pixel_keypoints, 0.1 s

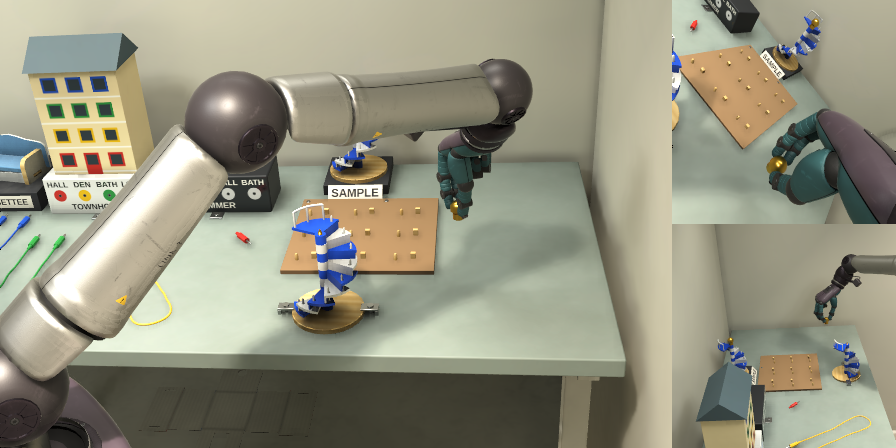R 174 -29 1225, 9 86 49, -22 -47 86, 14, tips 15 32 124, 24 62 126, 6 61 125, -10 43 56, -22 41 51. Base. Camera 1549, -8 -86 -50

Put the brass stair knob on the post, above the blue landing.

R589334487596456493588448482t502515496i498491497m500494498r500500500l501499501 B500500500
